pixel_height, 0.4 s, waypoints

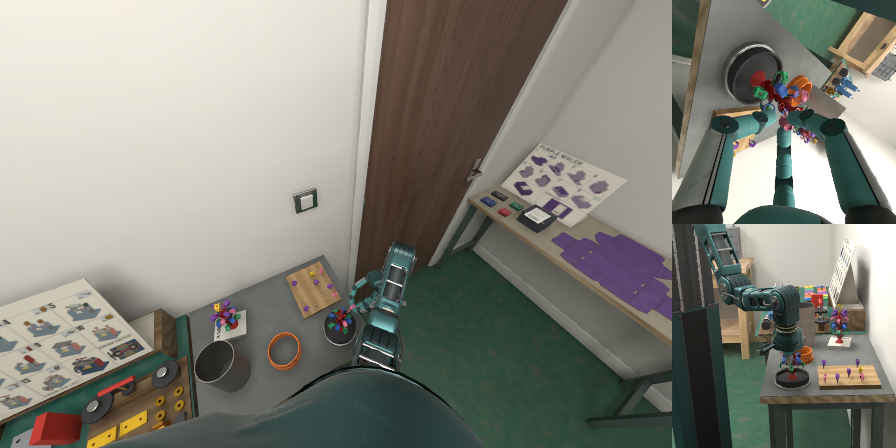R 66 737 321, -69 63 -36, -56 -77 -29, 15, tips 0 -20 152, 12 7 153, -12 7 153. Base. Head 20 47. Camera 880, 0 73 68, 100 0 0

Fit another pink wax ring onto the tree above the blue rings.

R354304141500500500486t500500500i495497498m506497497 B500500500 E501501
